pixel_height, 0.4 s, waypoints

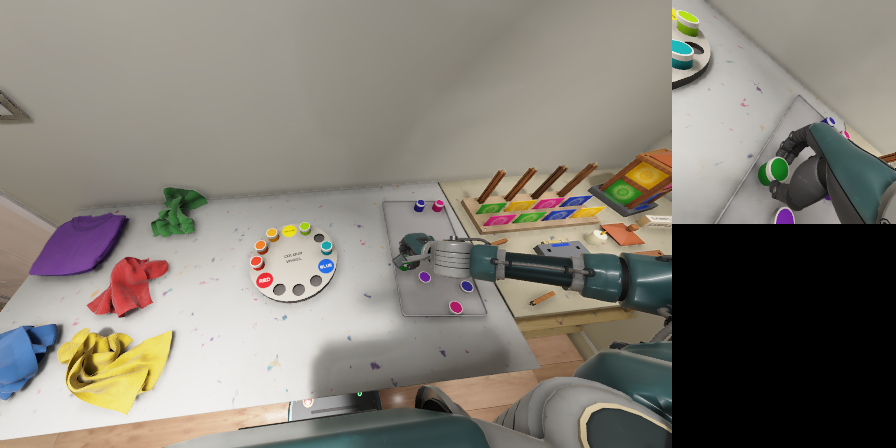R 215 604 329, 0 100 1, -10 -1 100, 29, tips 15 24 124, 24 69 125, 6 68 125, -10 43 56, -22 42 51. Base. Camera 654, 0 79 61, 100 0 0

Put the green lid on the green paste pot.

R406260039500500500506t500497500i500503500m500503500r501500500l501500501 B500500500
